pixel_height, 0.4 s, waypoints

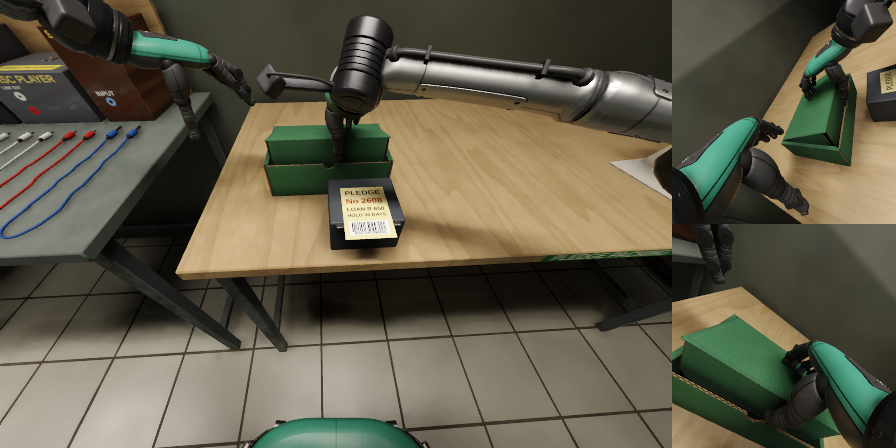R 1 232 425, -3 97 25, -6 -25 97, 74, tips 14 2 124, 21 90 125, 4 92 125, -13 86 121, -27 87 109. L -203 176 410, 18 97 15, -70 23 -68, 96, tips 15 12 123, 21 -104 125, 4 -106 125, -13 -106 122, -28 -102 104. Base. Head 0 30. Camera 337, 0 76 65, 100 0 0

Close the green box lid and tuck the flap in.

R336140105483500500503t500499500i500501500m500502500r500501500l500501500 L222114160500500500499t501500500i500499500m500500500r500500500l499497498
